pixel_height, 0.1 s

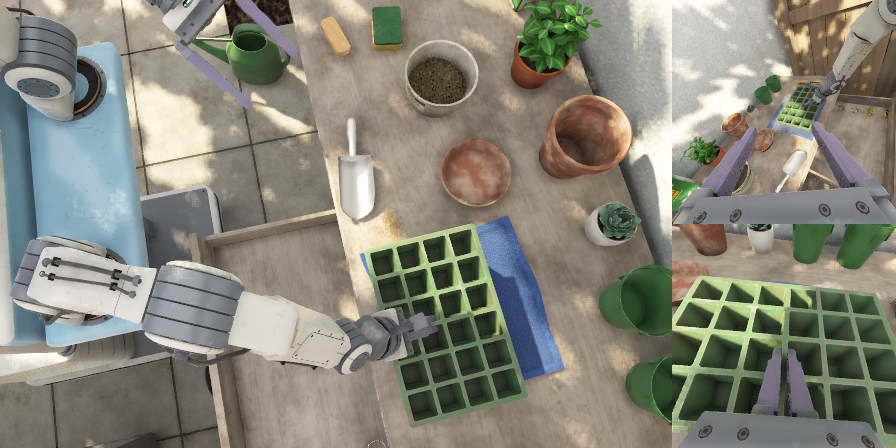R 169 989 47, 66 74 16, 24 0 -97, 7. L -97 636 361, 71 47 -52, -67 24 -70, 80. Camera 1232, 0 97 24, 100 0 0

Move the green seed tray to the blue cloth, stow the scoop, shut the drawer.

R452311230500500499498 L265074596
